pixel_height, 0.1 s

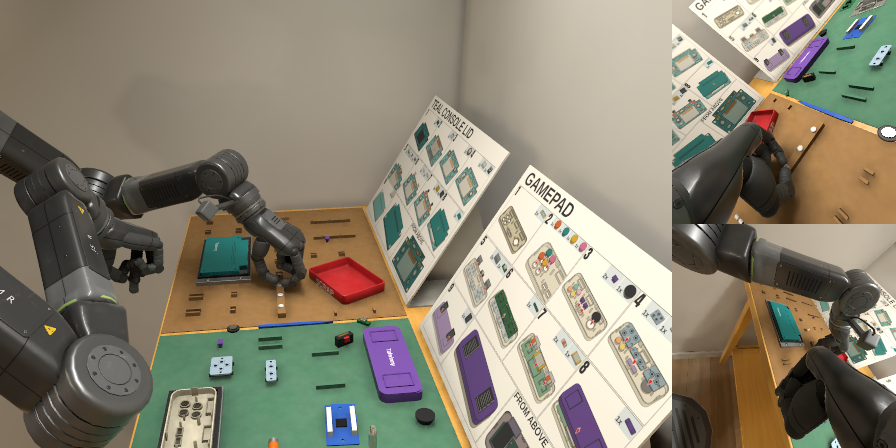R -322 471 827, 0 100 0, 58 0 81, 0, tips 21 44 80, 17 47 124, 6 43 74, -10 40 66, -22 38 60. L -100 530 928, 0 100 0, -96 0 27, 0, tips 18 -35 107, 19 -54 109, 7 -45 63, -11 -43 56, -22 -42 51. Base. Camera 538, 0 41 91, 100 1 0

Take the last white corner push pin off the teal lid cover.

Rt501501500i499501501m500500500r500500500l500500500 L281285008500500500502t500503500i500499500m500500501r500500500l500500500 B500500500
